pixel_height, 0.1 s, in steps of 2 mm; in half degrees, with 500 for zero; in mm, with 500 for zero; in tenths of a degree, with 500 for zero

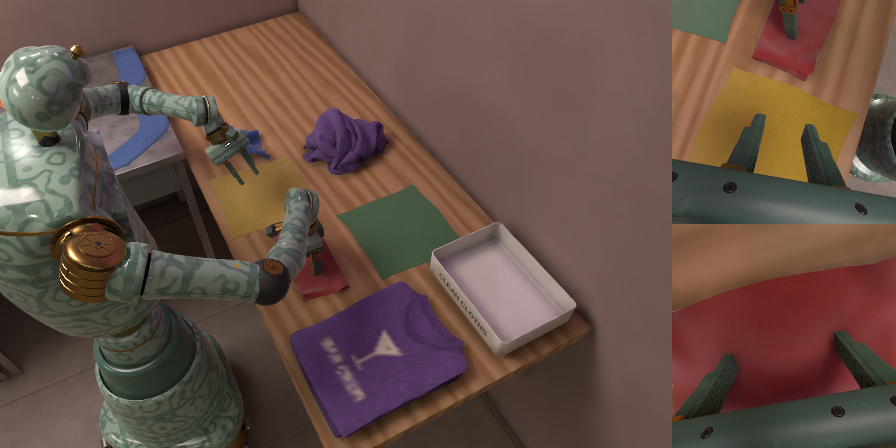R -112 1169 872, 1 100 0, -43 0 90, 100. L -278 1043 1059, 45 84 -31, -80 22 -56, 38. Base. Camera 1984, -3 77 64, 100 3 0

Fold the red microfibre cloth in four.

R308255408500501500500 L247174471 B500500500
